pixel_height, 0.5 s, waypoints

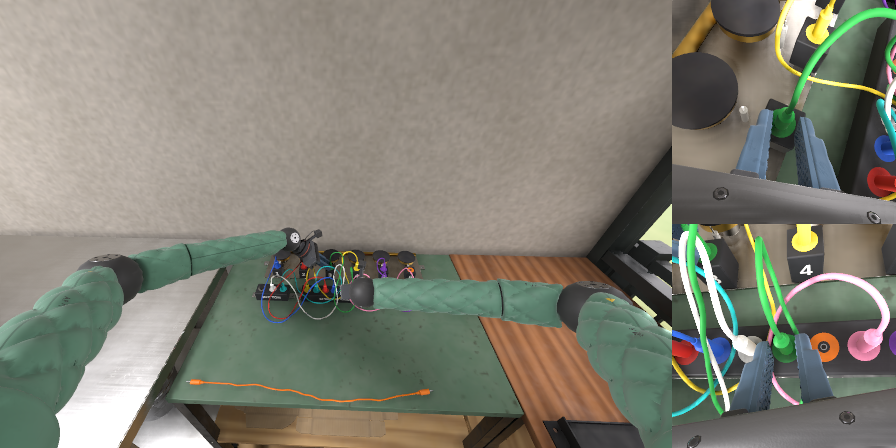R 62 749 629, -9 74 67, 99 0 13, 21. L -34 742 750, 67 74 11, 17 0 -99, 21. Base. Camera 812, 0 58 81, 100 0 0

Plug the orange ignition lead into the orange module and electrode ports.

R360291148493493492500 L304258151499500510500
